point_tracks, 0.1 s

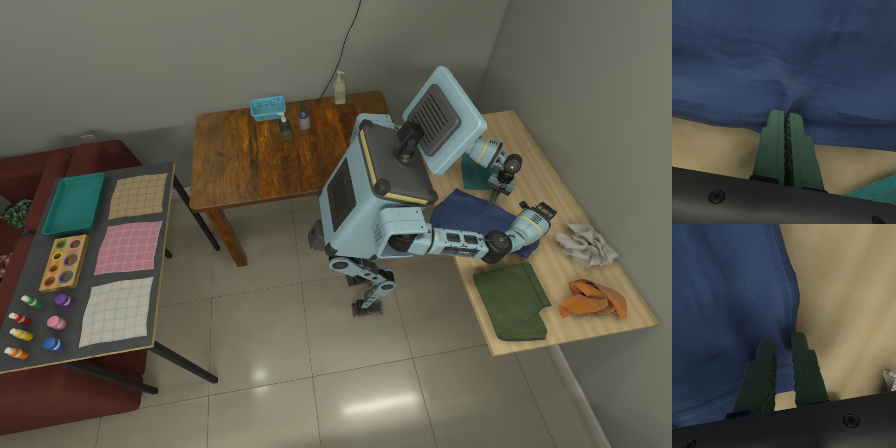R 885 13 1590, 29 26 92, 61 -79 3, 14. L 738 -110 1677, -18 74 65, -77 -52 38, 3. Base. Camera 2207, -4 -55 -83
0: (537.3, 218.5, 1.480)
1: (528.8, 228.8, 1.590)
2: (533.3, 222.8, 1.591)
10: (502.4, 179.3, 1.599)
11: (487.8, 198.8, 1.681)
12: (492.3, 201.1, 1.673)
base: (0.000, 0.000, 0.000)

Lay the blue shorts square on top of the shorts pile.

0: (538.2, 217.6, 1.479)
1: (528.3, 229.8, 1.588)
2: (535.6, 220.1, 1.590)
10: (502.4, 179.3, 1.599)
11: (488.0, 198.8, 1.681)
12: (492.2, 201.0, 1.673)
